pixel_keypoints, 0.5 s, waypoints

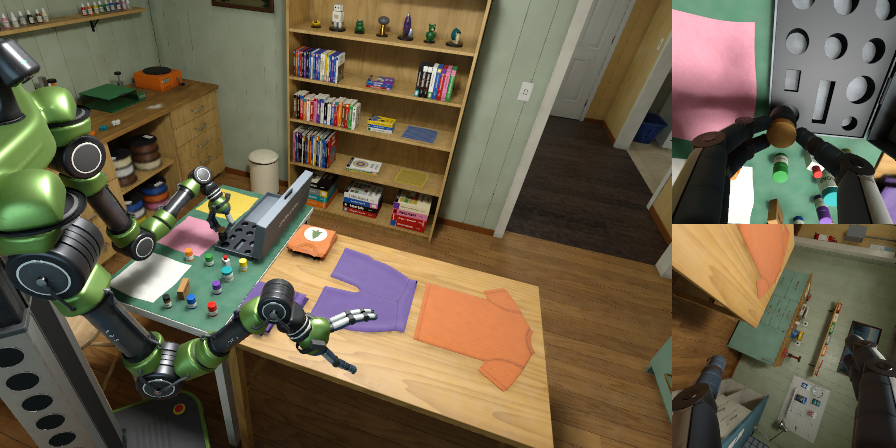R 57 279 944, 92 21 33, 29 -94 -19, 126, tips 0 -75 146, 12 74 147, -12 74 147. L -464 19 1627, -6 81 59, 95 24 -23, 23, tips 0 19 145, 12 -21 146, -12 -21 146. Base. Camera 1895, 6 -81 -58

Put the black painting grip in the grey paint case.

R476665501 L384472496390509497385507495t500491497i500508497m500506498 B500500500
